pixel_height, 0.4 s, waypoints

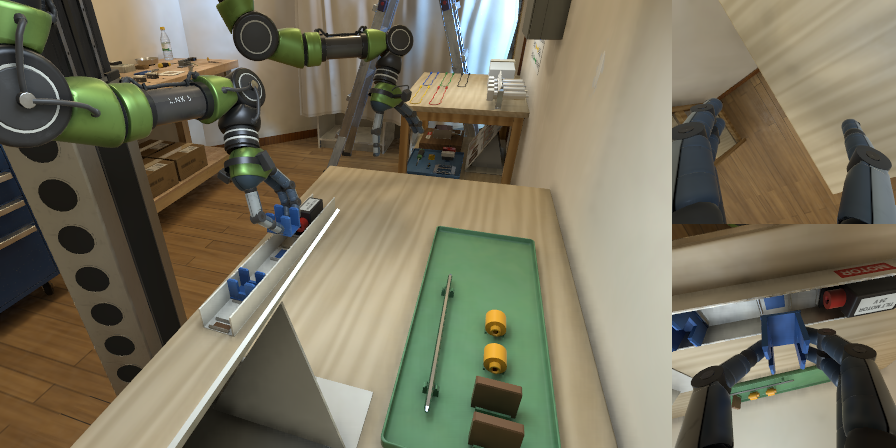R -106 368 656, 43 90 -3, 36 -14 92, 31, tips 0 -24 144, 12 24 146, -12 25 147. L 156 349 1045, 30 95 -6, -80 22 -56, 126, tips 0 75 145, 12 -74 147, -12 -74 147. Base. Camera 454, -1 50 86, 100 2 0

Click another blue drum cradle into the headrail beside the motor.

R282223075500500501486t500531486i500474490m500473489 L397138105 B500500500
